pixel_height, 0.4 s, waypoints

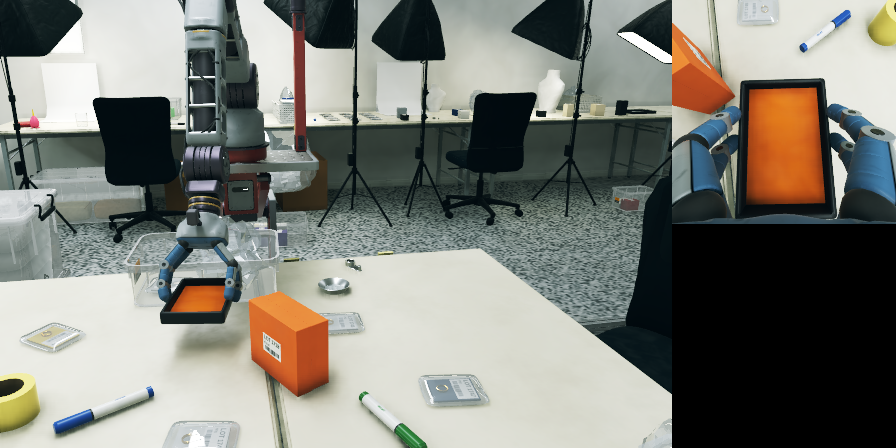R -247 419 909, 1 83 -56, -100 0 -2, 96, tips 18 -56 147, 18 56 147, -18 61 145, -18 -61 145. Camera 512, 0 30 95, 100 0 0

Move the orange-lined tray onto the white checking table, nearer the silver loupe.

R197279120500500500501t500500500i500501500m500487502r500513502
